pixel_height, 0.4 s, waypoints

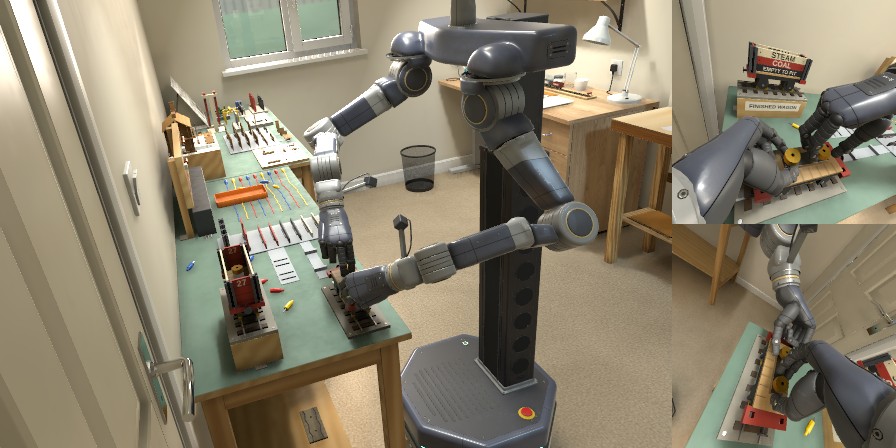R -46 621 1061, 0 100 0, 9 0 -100, 30, tips 15 24 124, 24 69 125, 6 69 126, -10 40 62, -21 39 57. L -29 638 995, -25 63 74, 95 2 31, 9, tips 20 -28 124, 18 -62 124, 6 -43 72, -10 -41 64, -22 -39 58. Base. Camera 719, -5 43 90, 99 11 0

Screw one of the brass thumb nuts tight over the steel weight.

R344265097500418500501t500500500i500500500m500500499r500500502l500500502 L355290068499500497505t495502501i497495502m500500500r500500500l500500500 B500500500
